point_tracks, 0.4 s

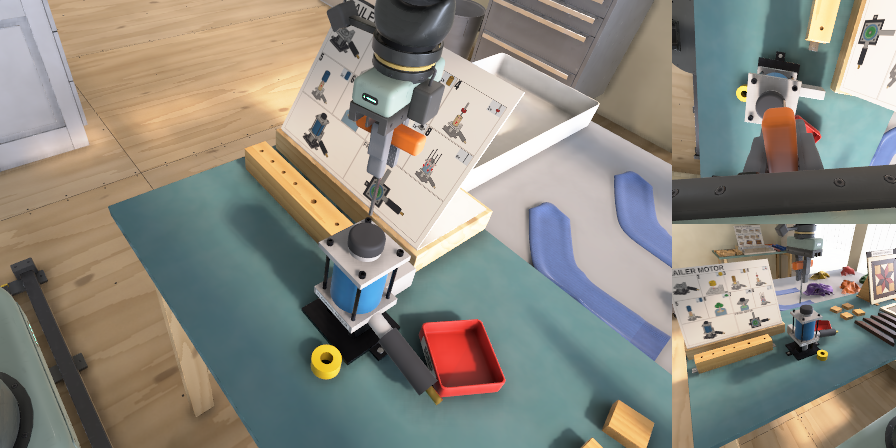R 57 -76 573, -10 70 71, 60 -52 60, 19. Camera 1474, 9 -70 -71
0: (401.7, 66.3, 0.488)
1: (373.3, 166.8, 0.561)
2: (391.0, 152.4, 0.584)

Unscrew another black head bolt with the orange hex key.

0: (401.6, 72.5, 0.473)
1: (373.2, 166.8, 0.556)
2: (390.1, 168.1, 0.558)
